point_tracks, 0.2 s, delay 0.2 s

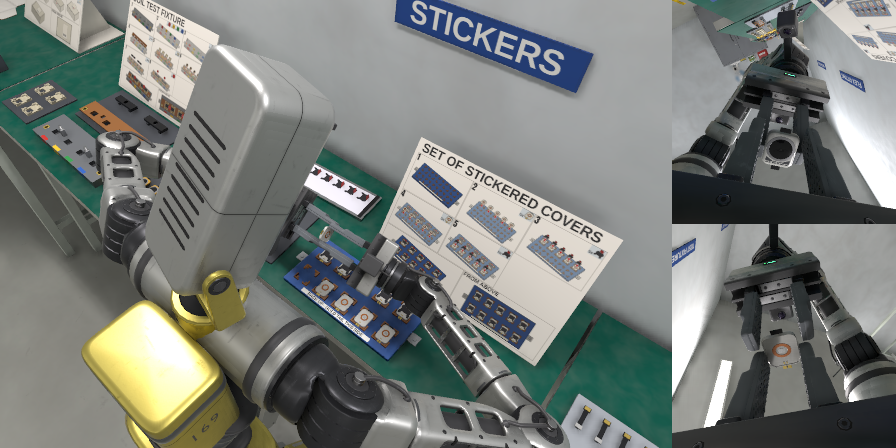R -11 25 895, -84 -53 13, -53 85 5, 29. L -20 18 923, 76 49 -43, 53 -85 -4, 36. Base. Camera 899, 0 -65 -76
0: (383.0, 270.1, 0.879)
1: (336.2, 225.2, 0.894)
2: (322.7, 246.8, 0.896)
10: (281.9, 203.3, 0.974)
11: (332.6, 220.3, 0.922)
12: (317.5, 244.3, 0.924)
base: (0.000, 0.000, 0.000)

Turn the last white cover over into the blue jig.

0: (392.4, 269.4, 0.858)
1: (340.7, 229.9, 0.888)
2: (330.3, 252.1, 0.891)
10: (274.7, 189.9, 0.980)
11: (321.8, 216.5, 0.940)
12: (312.2, 230.2, 0.945)
